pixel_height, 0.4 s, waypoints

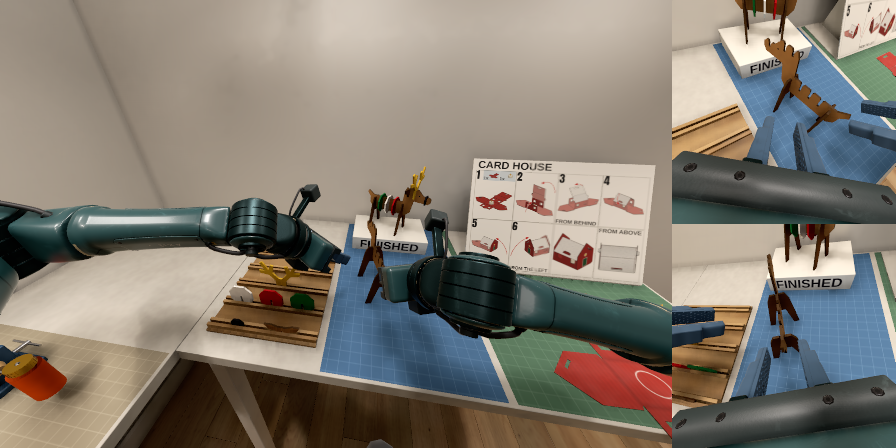R 113 304 314, -11 64 76, 99 0 15, 36. L 5 299 370, 57 65 50, 66 1 -76, 26. Base. Camera 428, 0 52 86, 100 0 0

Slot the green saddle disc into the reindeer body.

R394274125500500500500 L317262123499550500500 B500500500
